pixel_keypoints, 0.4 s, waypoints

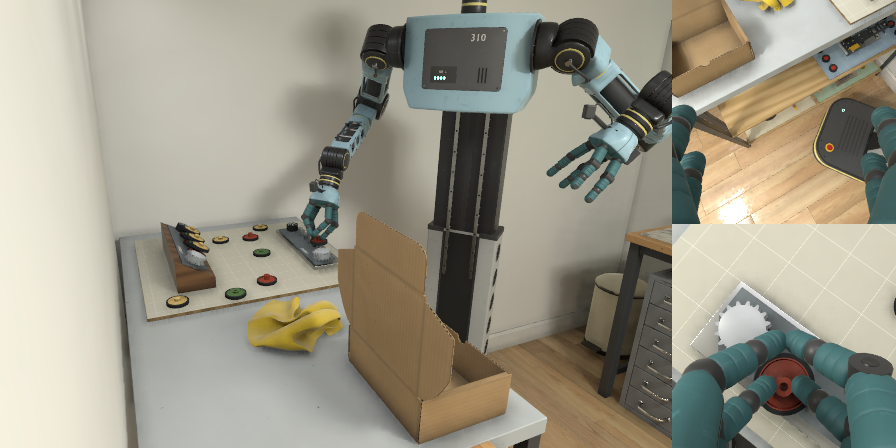R -55 25 1342, -24 96 -14, -88 -16 44, 0, tips 19 -5 130, 19 8 131, -19 13 131, -19 -13 131. L 458 -80 936, -66 71 26, 9 -27 96, 112, tips 19 66 131, 19 -66 131, -19 -66 131, -19 66 131. Base. Camera 1374, 2 -95 -31

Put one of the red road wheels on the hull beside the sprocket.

R490461505483523505476521505t500502499i500496499m500494498r500506498 L782368500 B500500500
